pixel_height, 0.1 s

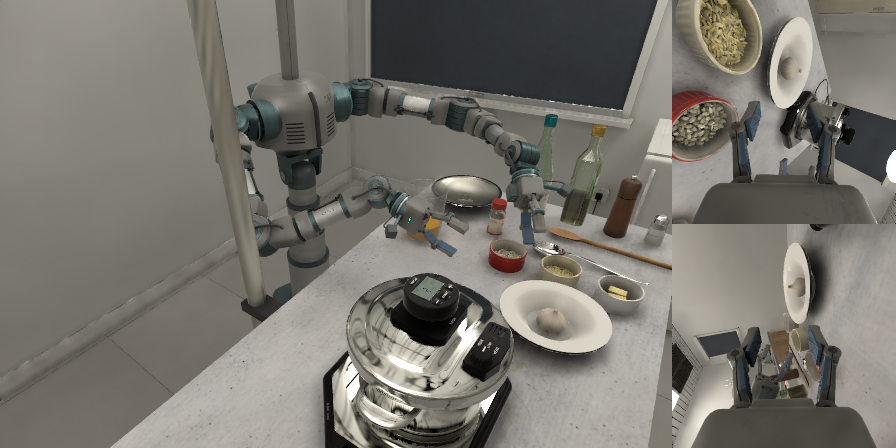R 248 544 786, 76 28 -59, -22 96 17, 60. L 439 559 821, -8 55 -83, -4 -84 -55, 60. Base. Camera 687, -2 53 85, 100 4 0

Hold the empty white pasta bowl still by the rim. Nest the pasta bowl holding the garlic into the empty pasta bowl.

done
